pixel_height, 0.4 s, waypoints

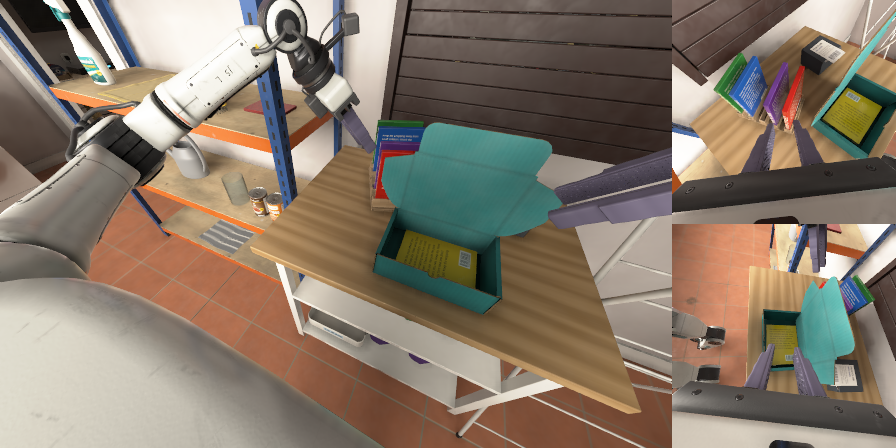R 283 182 210, -38 81 45, 59 -16 79, 35. L 66 241 496, 56 80 23, 39 -1 -92, 34. Base. Camera 450, 0 72 70, 100 0 0

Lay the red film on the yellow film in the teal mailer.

R568204268 L396134219503535494500 B500500500
